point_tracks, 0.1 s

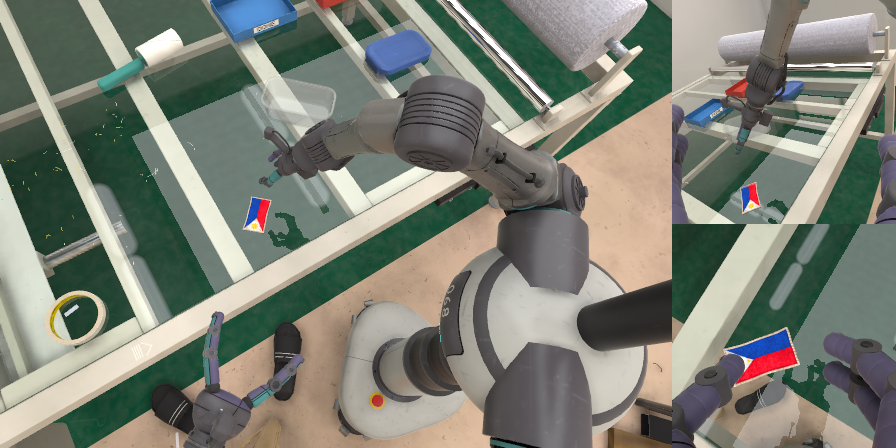R -123 -98 768, -63 13 77, 39 -80 45, 36, tips 0 -24 96, 8 23 97, -8 23 97. L -86 128 450, 38 -81 44, 83 51 21, 83, tips 0 50 96, 8 -49 97, -8 -49 97. Camera 813, 8 -38 -92
0: (306.1, 152.9, 0.676)
1: (261.4, 181.0, 0.755)
2: (275.2, 158.4, 0.780)
3: (0.000, -0.024, 0.096)
4: (0.008, 0.023, 0.097)
5: (-0.008, 0.023, 0.097)
10: (196.2, 459.9, 0.396)
11: (296.4, 362.9, 0.460)
12: (212.7, 319.6, 0.439)
13: (0.000, 0.050, 0.096)
14: (0.008, -0.049, 0.097)
15: (-0.008, -0.049, 0.097)

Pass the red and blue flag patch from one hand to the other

0: (282.1, 169.5, 0.696)
1: (247.0, 192.8, 0.787)
2: (263.0, 170.1, 0.808)
10: (196.3, 459.5, 0.396)
11: (296.5, 362.6, 0.460)
12: (212.8, 319.2, 0.439)
